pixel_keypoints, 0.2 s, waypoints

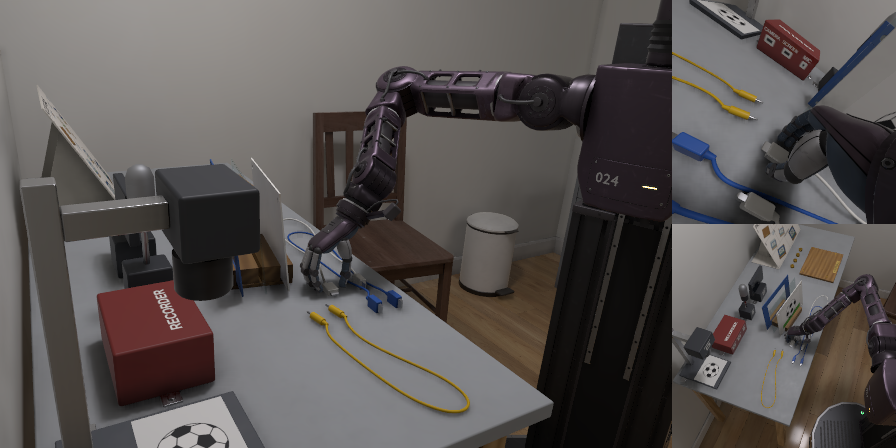R -10 105 952, 3 98 21, -91 11 -40, 32, tips 13 17 105, 18 62 105, 4 62 106, -10 63 102, -23 64 92. Base. Camera 445, 4 -94 -35

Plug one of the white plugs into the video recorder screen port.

R491491501507586501480593501t500500500i500500499m500500500r500500500l500500500
